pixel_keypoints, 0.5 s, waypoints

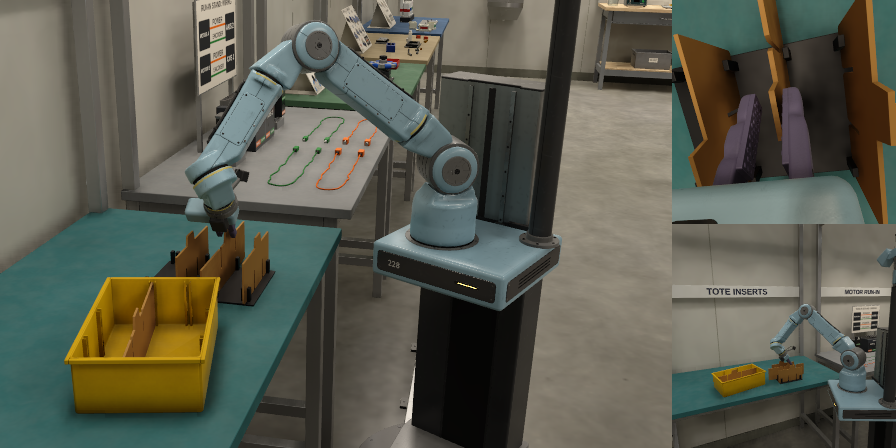R -227 16 1711, 9 58 81, 98 8 -16, 18. Camera 719, 3 -94 -34

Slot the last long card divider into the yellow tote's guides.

R382470504385519504402521504
